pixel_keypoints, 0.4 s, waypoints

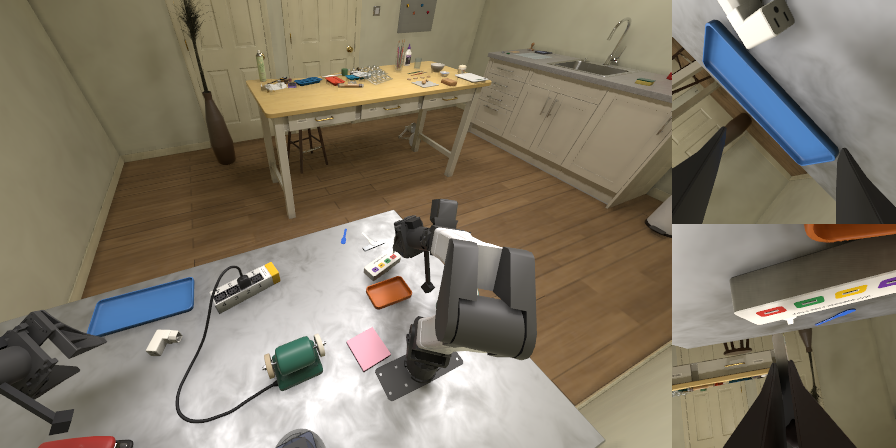R 178 72 787, -43 -5 90, -85 34 -39, 8. L -489 260 527, 3 3 100, -68 73 -1, 75. Camera 652, 0 -74 -67

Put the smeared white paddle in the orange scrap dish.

R576531445553543450549550453
